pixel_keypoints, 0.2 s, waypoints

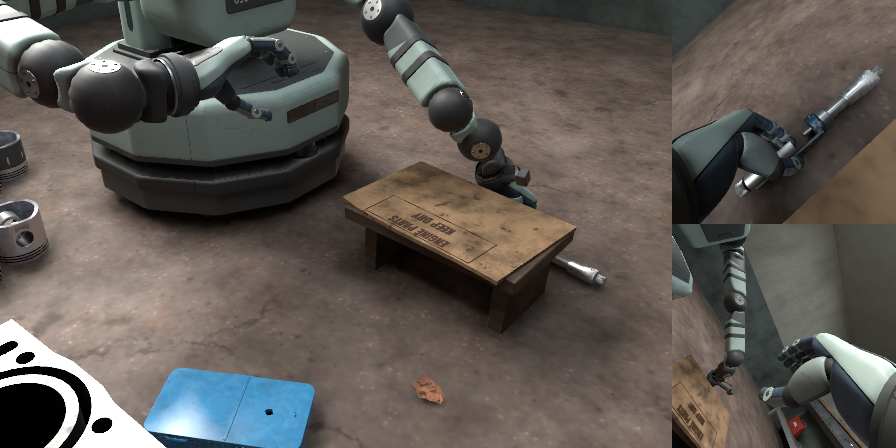R -75 -158 759, 70 34 63, 36 -93 10, 44, tips 13 11 105, 18 67 106, 3 68 105, -10 68 102. L 315 26 1101, 2 98 20, -78 14 -61, 20, tips 13 -21 105, 18 -50 106, 3 -57 105, -10 -54 102. Camera 624, 0 -85 -53

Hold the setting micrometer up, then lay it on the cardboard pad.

R351223500427335500445268500t500500500i500500500m500500500r500500500 L683418500675522504684519496t501487495i500508497m500506499r500503500
